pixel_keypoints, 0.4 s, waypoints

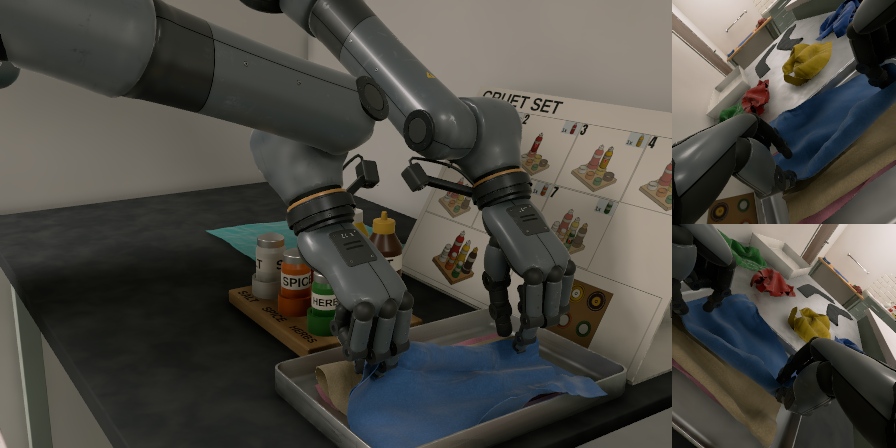R 30 133 739, -5 94 35, 61 30 -74, 0, tips 16 42 122, 24 54 123, 6 45 63, -14 43 56. L 191 113 823, -2 94 33, -48 -30 82, 7, tips 17 -30 123, 25 -63 125, 6 -44 75, -13 -40 67. Base. Camera 390, 1 -96 -28

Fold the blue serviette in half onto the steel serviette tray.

Rt503515494i499486494m500500500r500500500 L689469492673628485688639489t500500500i500500500m500500500r500500500 B500500500
